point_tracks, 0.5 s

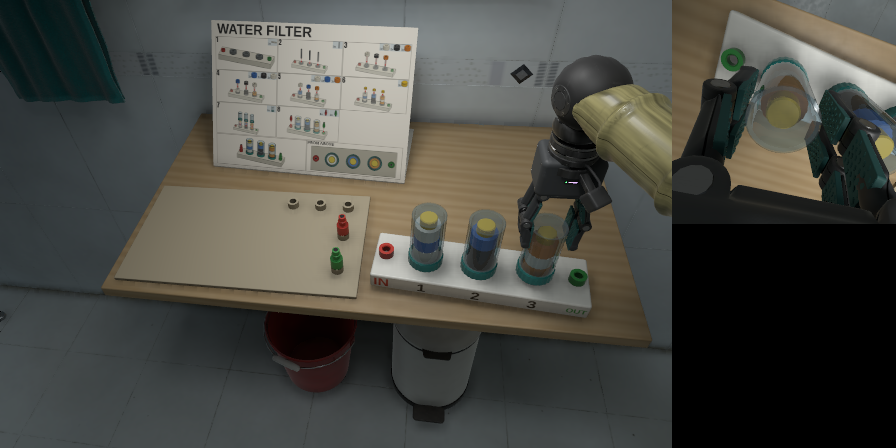R 317 9 777, 7 70 71, -99 -5 14, 53. Base. Camera 722, -6 -70 -72
0: (567.2, 166.0, 0.692)
1: (573.3, 229.9, 0.771)
2: (521.9, 227.5, 0.782)
base: (0.000, 0.000, 0.000)

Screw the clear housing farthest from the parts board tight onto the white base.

0: (566.7, 167.9, 0.693)
1: (565.0, 244.8, 0.756)
2: (531.3, 216.2, 0.801)
